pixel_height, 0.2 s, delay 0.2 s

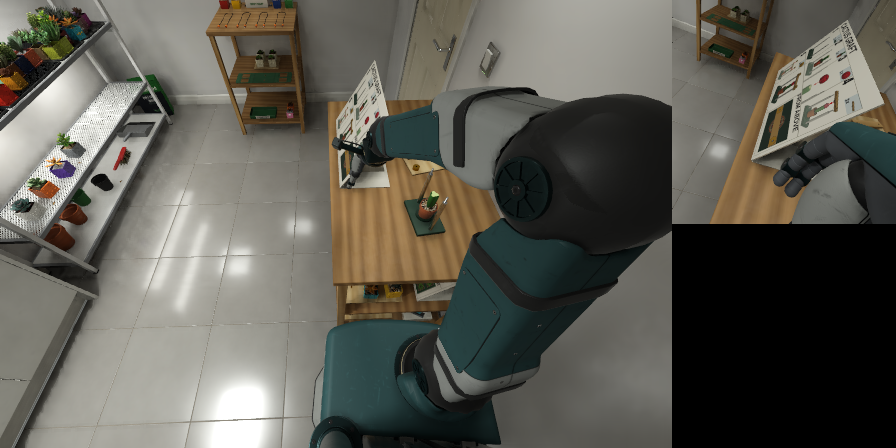R 45 531 506, -32 94 -9, 24 17 96, 41, tips 15 19 124, 21 75 126, 4 75 126. Base. Head 3 56. Camera 756, 0 83 55, 100 0 0

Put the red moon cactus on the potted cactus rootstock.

R381159232510528506501t500500500i500500500m500500500 B500500500
